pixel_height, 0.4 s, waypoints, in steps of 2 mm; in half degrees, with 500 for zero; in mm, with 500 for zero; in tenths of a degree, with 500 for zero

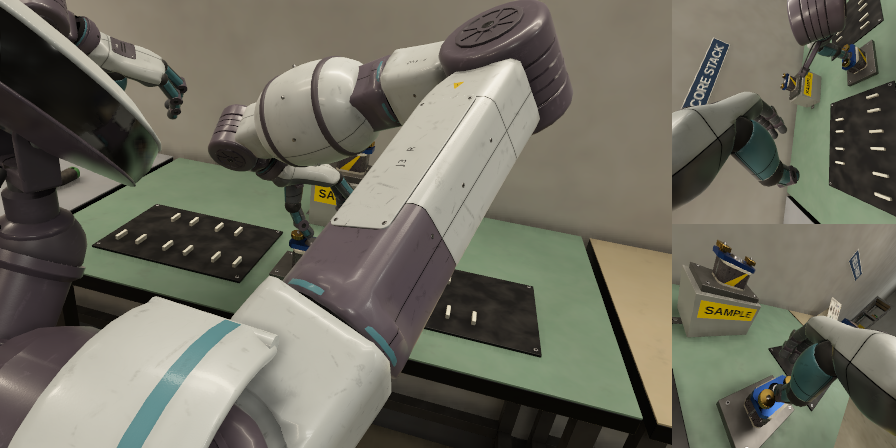R 15 441 893, 24 96 10, 89 -26 36, 51, tips 18 27 153, 33 99 155, 9 98 154. L -331 267 953, -9 82 56, -92 15 -35, 68, tips 22 -14 154, 30 -102 155, 6 -102 155. Base. Camera 1412, 4 44 90, 100 -9 0

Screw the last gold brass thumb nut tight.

R310222485500499500512t500487500i501501500m500500500 L145110572500500500501t500500500i500500500m500499500 B500500500
